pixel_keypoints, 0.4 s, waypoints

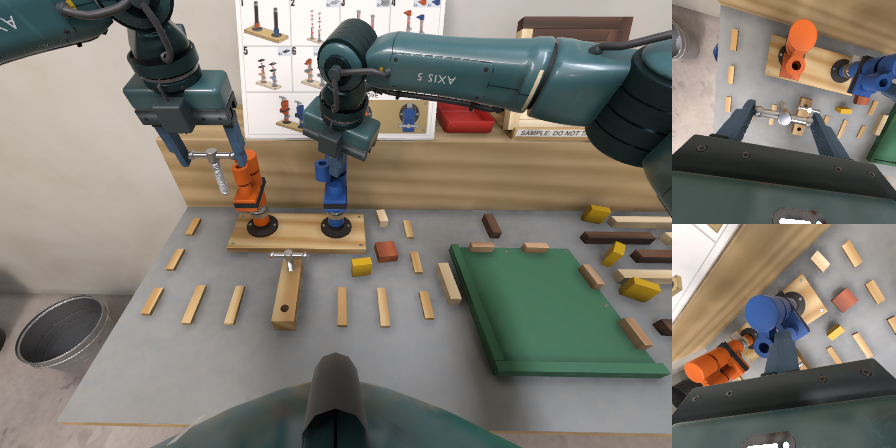R 0 -103 521, -7 48 88, 88 44 -16, 0. L -188 -102 428, 1 56 83, 100 1 -1, 77. Base. Head 0 44. Camera 501, 0 -72 -69

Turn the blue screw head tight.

R482314610475387589486394587 L321233499391360500334360500 B500500500
